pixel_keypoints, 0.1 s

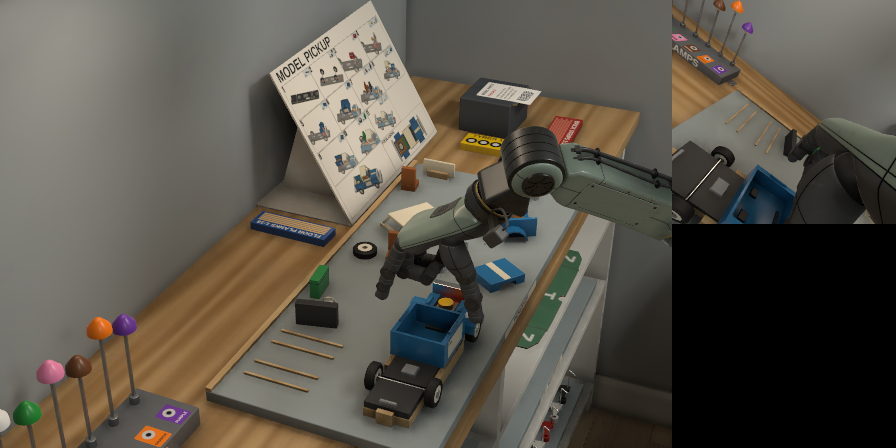R 126 105 1458, 1 86 50, -90 -21 38, 82, tips 19 -12 147, 20 124 148, 8 52 93, -13 49 80. Camera 937, -2 -87 -50

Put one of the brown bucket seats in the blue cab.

R593500500627627499555599501t500500500i499500500m500500496r500500500
